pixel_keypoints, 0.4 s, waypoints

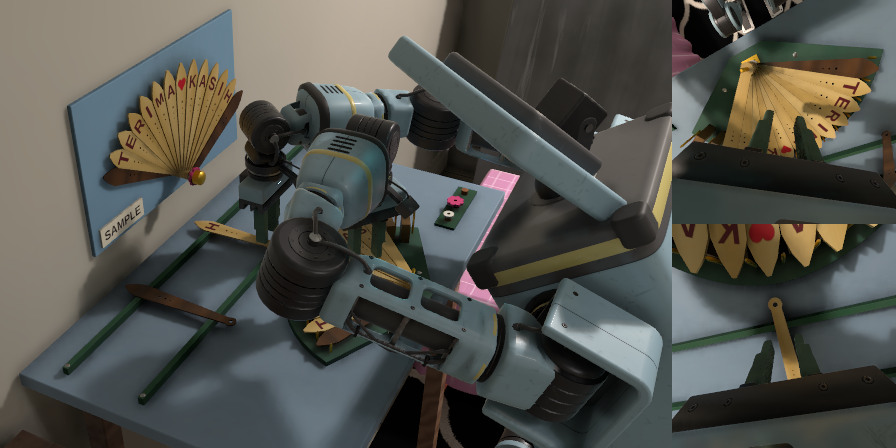R -122 11 1487, -3 82 57, -42 51 -75, 29. L 48 46 1357, -2 82 58, -89 25 -39, 30. Base. Camera 1700, 3 -82 -57

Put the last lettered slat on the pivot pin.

R430422500438498500424519500 L444479457433583456457563464 B500500500
